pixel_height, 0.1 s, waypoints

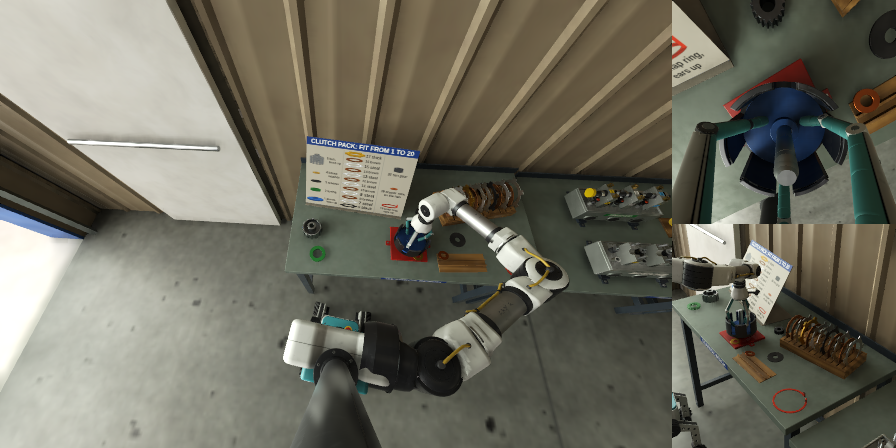R 345 1045 413, 2 100 -3, 45 -3 -89, 55, tips 0 -34 200, 29 17 199, -29 17 200. Base. Camera 1115, 0 91 42, 100 1 0

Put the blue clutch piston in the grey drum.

R414234119500500500501t500500500i501501499m499501499 B500500500
